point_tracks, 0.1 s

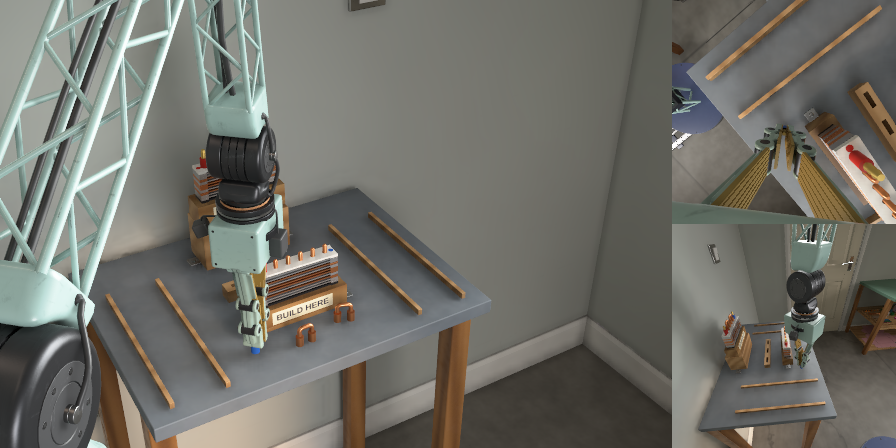R -136 181 1496, 1 85 53, 27 -52 81, 7. Base. Camera 1795, -1 -85 -53
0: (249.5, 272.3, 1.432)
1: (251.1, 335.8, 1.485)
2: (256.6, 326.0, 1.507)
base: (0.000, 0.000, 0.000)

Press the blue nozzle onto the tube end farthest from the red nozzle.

0: (249.6, 258.9, 1.420)
1: (252.0, 322.1, 1.476)
2: (255.9, 314.8, 1.492)
